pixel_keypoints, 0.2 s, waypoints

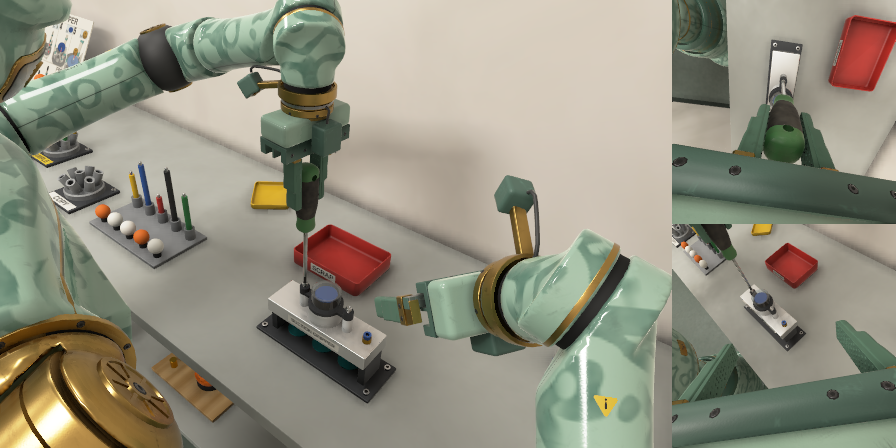R 106 76 504, -27 13 95, 95 -14 29, 110. L -41 -40 648, -5 81 58, 68 -39 62, 32. Base. Camera 614, 5 -82 -57

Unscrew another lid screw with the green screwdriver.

R668610500541624499654590501 L470320496475444479464451511 B500500500
